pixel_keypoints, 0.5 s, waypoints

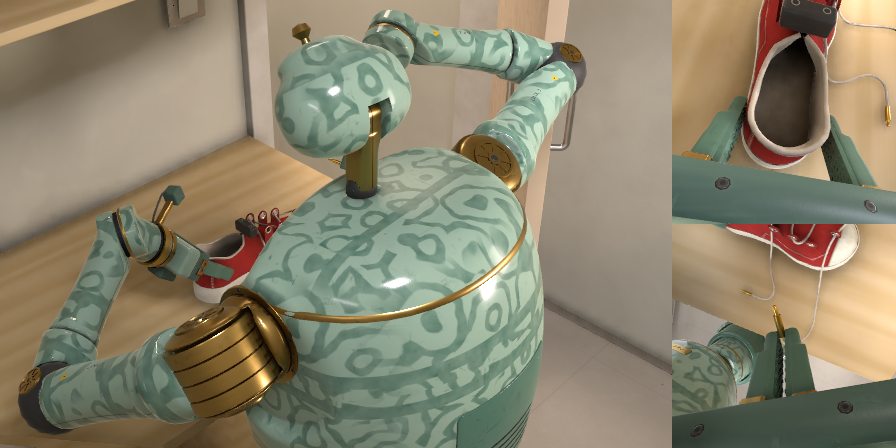R 21 -100 1563, -29 83 47, 22 -42 88, 5. L -207 66 1626, 53 24 81, 71 40 -58, 63. Base. Camera 1041, -1 -82 -57

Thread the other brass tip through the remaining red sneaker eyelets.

R490396537483492546490485540 L327534500389571502362544498 B500500500
